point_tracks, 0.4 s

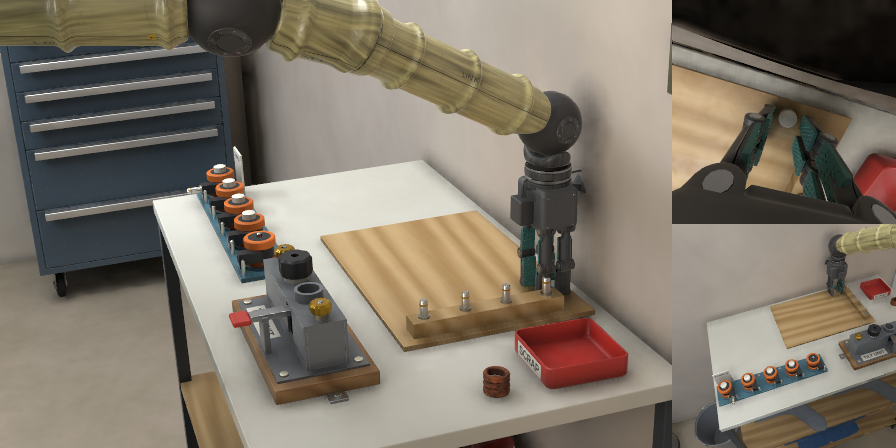R 299 78 1512, 5 93 38, 28 35 -89, 35. Camera 686, -6 -92 -38
0: (546.2, 199.0, 1.467)
1: (535.3, 269.9, 1.537)
2: (553.0, 285.0, 1.488)

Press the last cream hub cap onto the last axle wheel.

0: (545.8, 198.7, 1.467)
1: (540.5, 274.3, 1.521)
2: (546.8, 279.8, 1.503)
